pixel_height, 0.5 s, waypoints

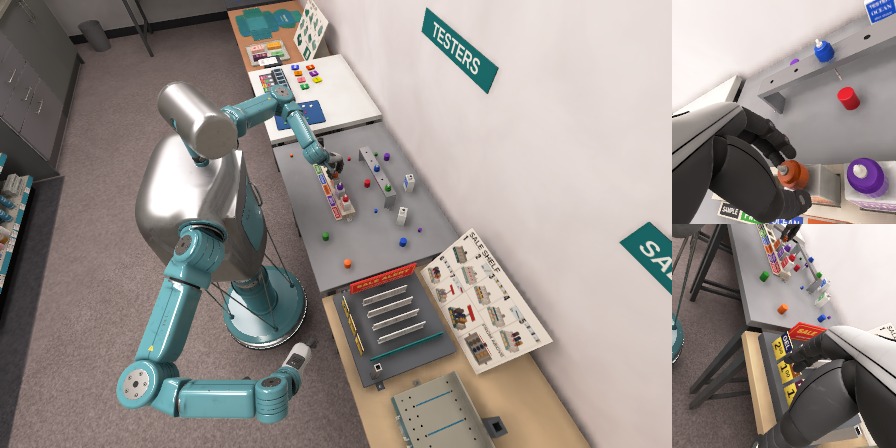R -116 927 166, 0 100 0, 42 0 91, 96, tips 15 -12 123, 21 106 124, 4 106 125. L -25 1013 961, 0 100 0, -57 0 -82, 35, tips 15 -21 124, 24 -72 125, 7 -72 125. Base. Camera 1114, -2 83 56, 100 2 0

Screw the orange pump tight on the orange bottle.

R300363188500500500500 L334173101500502500490t500495500i500505500m500505500
